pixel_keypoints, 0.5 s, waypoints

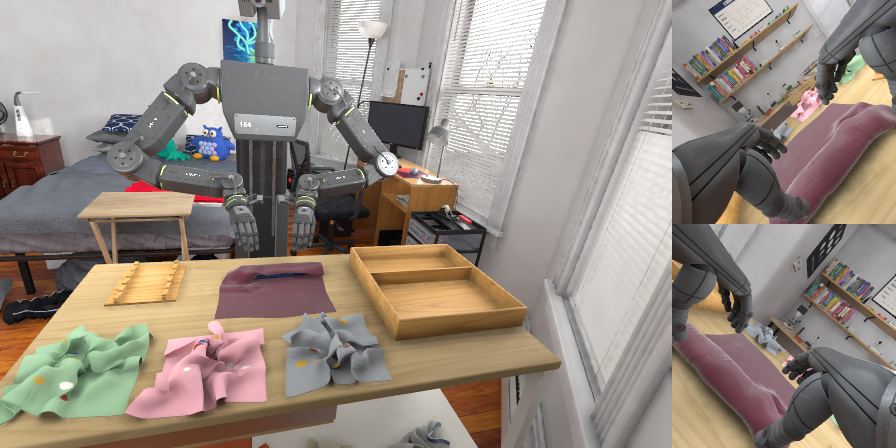R -235 60 931, 13 99 4, 44 -2 -90, 72, tips 12 -3 104, 18 82 105, 4 82 106, -11 83 102, -23 81 89. L -113 62 962, -11 99 0, -9 -1 100, 60, tips 12 -3 104, 18 -75 105, 3 -76 105, -10 -76 102, -23 -76 91. Base. Camera 499, 8 -93 -37

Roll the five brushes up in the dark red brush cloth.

R409462513410525512419525507t500500500m500500500r500500500l500501499 L463463519461523514459524514t500500500i500499500m500500500r500500500l500498500 B500500500
